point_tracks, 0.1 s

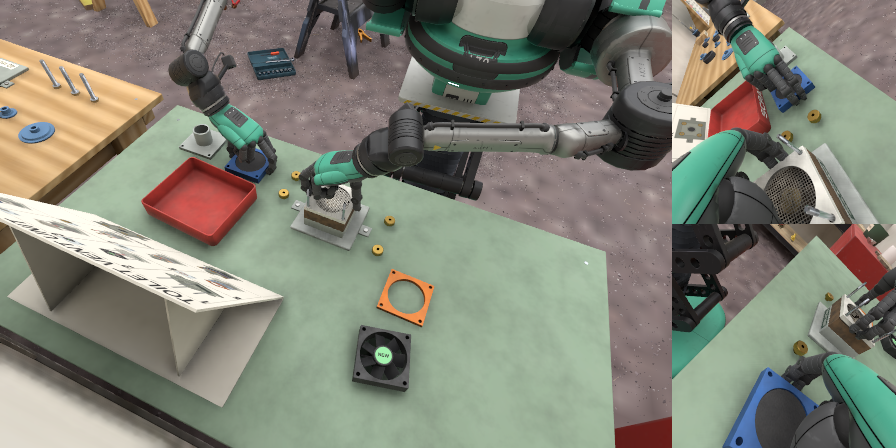R -192 -144 824, -8 63 78, 92 35 -18, 82, tips 15 -1 124, 24 96 125, 6 96 125, -10 43 56, -22 42 51. L -4 -54 706, -7 60 80, 92 35 -18, 81, tips 15 1 126, 24 -94 125, 7 -95 125, -10 -40 66, -21 -39 59. Camera 1421, 7 -60 -80
0: (244.7, 113.9, 0.731)
1: (230.8, 152.3, 0.834)
2: (270.5, 166.6, 0.815)
3: (0.015, -0.001, 0.124)
4: (0.024, 0.096, 0.125)
5: (0.006, 0.096, 0.125)
6: (-0.010, 0.043, 0.056)
7: (-0.022, 0.042, 0.051)
10: (337.8, 147.9, 0.610)
11: (357.2, 204.0, 0.697)
12: (309.5, 186.5, 0.715)
13: (0.015, 0.001, 0.126)
14: (0.024, -0.094, 0.125)
15: (0.007, -0.095, 0.125)
16: (-0.010, -0.040, 0.066)
17: (-0.021, -0.039, 0.059)

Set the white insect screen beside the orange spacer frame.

0: (244.2, 111.9, 0.728)
1: (229.8, 150.6, 0.830)
2: (270.8, 165.3, 0.811)
3: (0.015, -0.003, 0.124)
4: (0.024, 0.098, 0.125)
5: (0.006, 0.098, 0.125)
6: (-0.010, 0.043, 0.055)
7: (-0.021, 0.041, 0.052)
10: (337.9, 147.9, 0.610)
11: (354.1, 202.9, 0.698)
12: (312.5, 187.6, 0.714)
13: (0.015, 0.000, 0.126)
14: (0.024, -0.093, 0.126)
15: (0.006, -0.093, 0.125)
16: (-0.010, -0.040, 0.065)
17: (-0.021, -0.040, 0.059)
